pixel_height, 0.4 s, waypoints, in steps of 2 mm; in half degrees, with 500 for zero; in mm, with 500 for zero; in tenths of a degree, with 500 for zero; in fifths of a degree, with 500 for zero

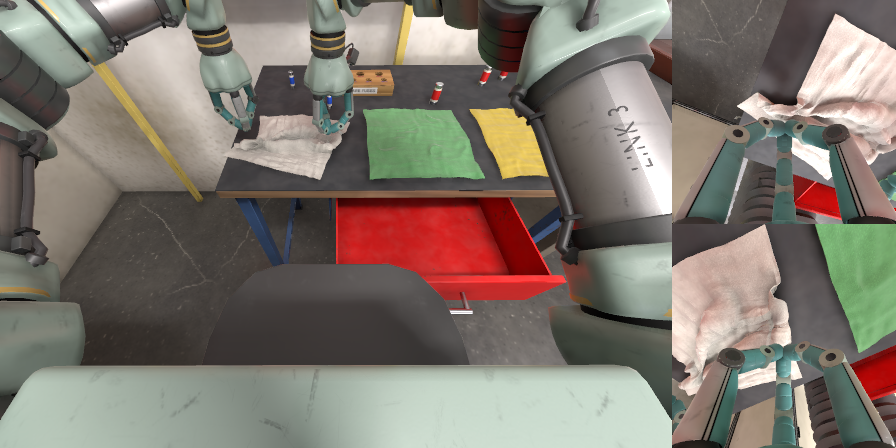R -14 320 481, 0 100 0, 46 0 -89, 0, tips 0 -9 143, 6 3 142, -6 3 142. L -214 320 494, 0 100 0, 54 0 84, 0, tips 0 8 143, 6 -3 143, -6 -3 143. Base. Head 0 55. Camera 1188, 0 83 56, 100 0 0

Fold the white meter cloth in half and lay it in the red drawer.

R313143426501510500513t500494503i507504504m494504504 L242138426500510500512t500506503i506496504m493496503 B500500500
